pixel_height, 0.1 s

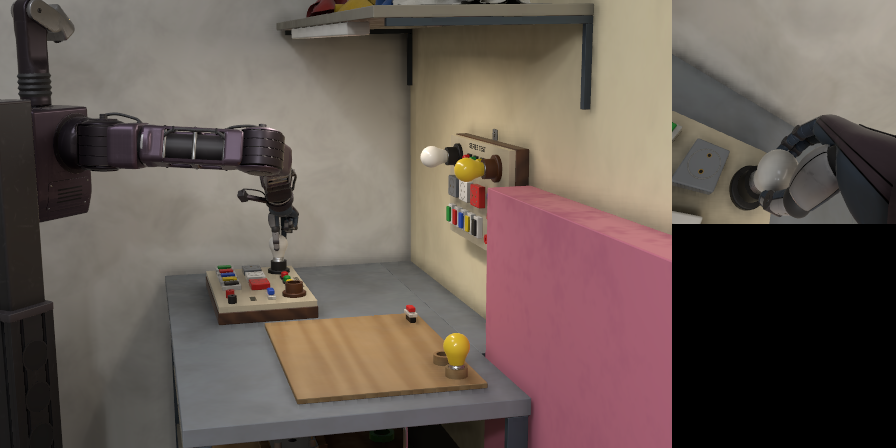R -143 457 2215, -1 100 3, 10 -3 99, 39, tips 13 13 104, 20 65 105, 5 64 106, -8 36 47, -18 36 43. Base. Camera 564, 0 18 98, 100 2 0

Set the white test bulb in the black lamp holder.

R277243105500514500485t500507499i499495499m500496499r500499500l500499501
